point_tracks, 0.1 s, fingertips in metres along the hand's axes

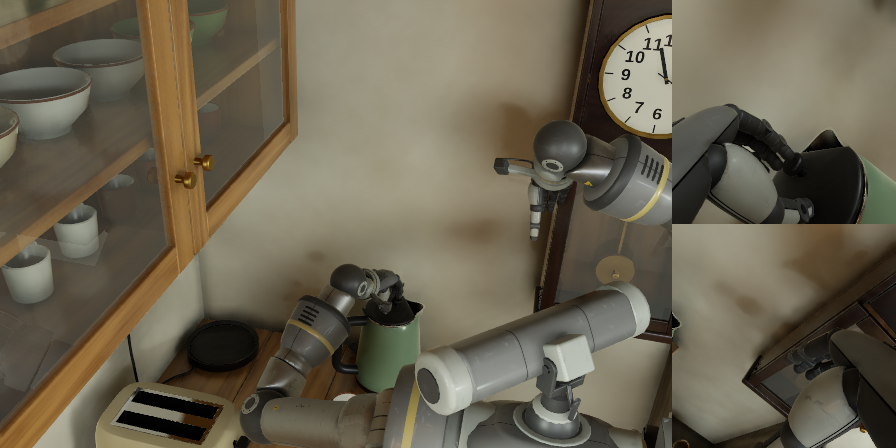R 331 -6 1208, -1 87 49, 27 -47 84, 81, tips 13 -10 103, 18 89 104, 3 90 105, -11 90 102, -24 88 86. L 122 173 1610, 19 68 71, -55 67 -49, 35, tips 13 -16 104, 18 -63 105, 4 -63 106, -10 -64 102, -23 -65 92. Camera 1177, 1 -87 -49
0: (545.4, 152.8, 1.149)
1: (533.2, 233.9, 1.166)
2: (535.6, 205.4, 1.250)
3 thumb: (0.013, -0.010, 0.103)
4 index: (0.018, 0.089, 0.104)
5 middle: (0.003, 0.090, 0.105)
6 ring: (-0.011, 0.090, 0.102)
7 little: (-0.024, 0.088, 0.086)
10: (382.3, 266.7, 1.525)
11: (383.8, 310.1, 1.597)
12: (396.5, 292.2, 1.624)
13 thumb: (0.013, -0.016, 0.104)
14 index: (0.018, -0.063, 0.105)
15 middle: (0.004, -0.063, 0.106)
16 ring: (-0.010, -0.064, 0.102)
17 little: (-0.023, -0.065, 0.092)

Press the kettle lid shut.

0: (545.3, 152.4, 1.148)
1: (533.2, 233.5, 1.165)
2: (535.6, 205.0, 1.249)
10: (383.1, 252.5, 1.508)
11: (381.9, 300.6, 1.575)
12: (399.6, 276.1, 1.612)
13 thumb: (0.013, -0.005, 0.104)
14 index: (0.018, -0.074, 0.105)
15 middle: (0.004, -0.075, 0.105)
16 ring: (-0.010, -0.074, 0.102)
17 little: (-0.023, -0.075, 0.092)
